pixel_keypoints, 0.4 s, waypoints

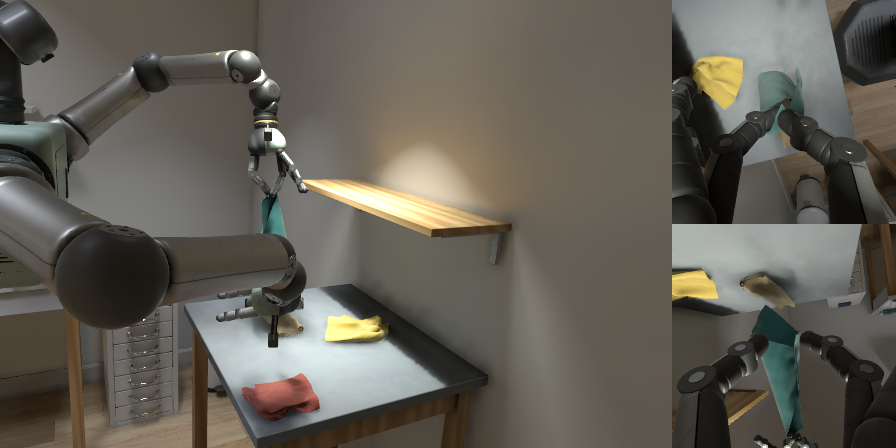R -133 174 999, -20 36 91, -98 -4 -20, 27, tips 0 -23 145, 23 102 129, 0 22 146, -23 102 129. L -163 -84 1163, 5 100 -3, -99 5 -10, 0, tips 0 3 143, 23 -78 145, 0 -7 149, -23 -87 141. Base. Camera 560, 7 -97 -22

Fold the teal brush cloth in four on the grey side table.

R446595541445611536426612535t500505499i500499501m500493498r500500500 L430374500t500479487i500500500m500542469r500498499 B500500500
